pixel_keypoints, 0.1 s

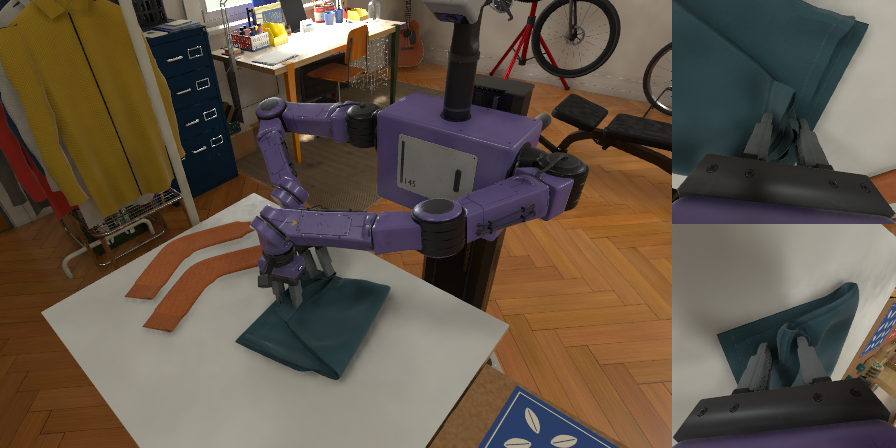R -36 122 1050, 37 92 12, 78 -24 -58, 38. L -111 177 988, 10 83 55, -91 -15 39, 34. Base. Camera 1567, -5 -80 -60

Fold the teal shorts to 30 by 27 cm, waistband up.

R469503485473570501492569504 L445553495441605499460615501 B500500500
